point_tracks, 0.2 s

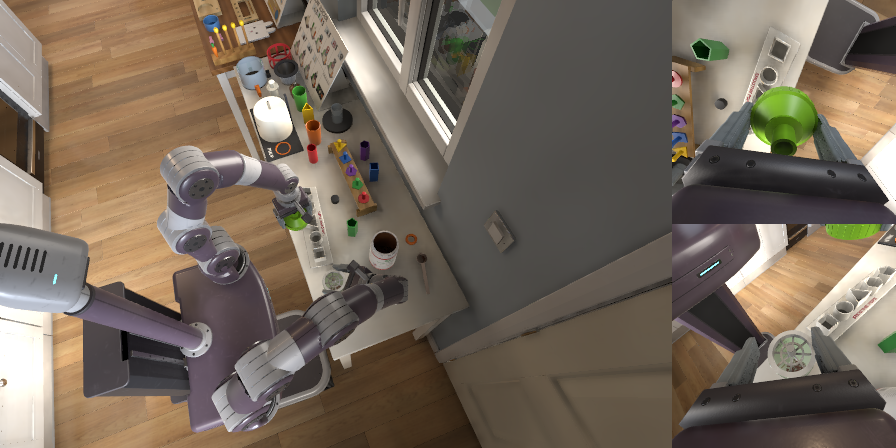R -9 171 1091, -74 0 67, 36 -85 39, 73. L -128 -22 1138, 4 42 90, -88 44 -16, 83. Base. Camera 1228, -5 -43 -90
0: (363.3, 283.9, 1.011)
1: (326.3, 293.4, 1.073)
2: (337.4, 265.5, 1.110)
10: (288.6, 197.7, 1.029)
11: (280.0, 223.3, 1.129)
12: (309.2, 209.1, 1.146)
base: (0.000, 0.000, 0.000)

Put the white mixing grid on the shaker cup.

0: (365.6, 293.9, 0.984)
1: (324.6, 299.7, 1.046)
2: (342.9, 266.3, 1.084)
10: (296.8, 214.5, 1.013)
11: (290.3, 240.4, 1.110)
12: (314.3, 223.4, 1.131)
